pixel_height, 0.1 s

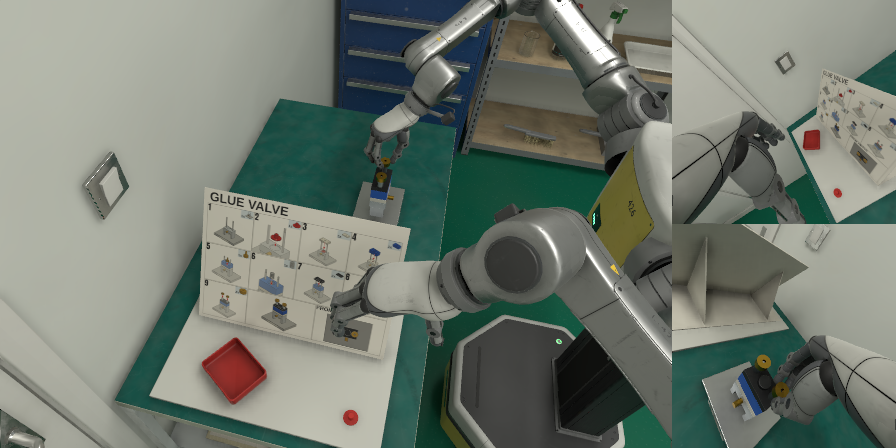R 142 802 886, 0 100 0, -97 0 -26, 19, tips 16 33 134, 27 68 136, 7 69 136, -11 47 60. L 82 549 297, 0 100 0, 97 0 -23, 104, tips 9 10 133, 25 -112 135, 7 -113 135, -11 -113 131. Base. Camera 963, 2 77 64, 100 -2 0

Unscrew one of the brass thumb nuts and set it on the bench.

R386159161500517500501t500500500i500500500m500500499r500499500 L390321414
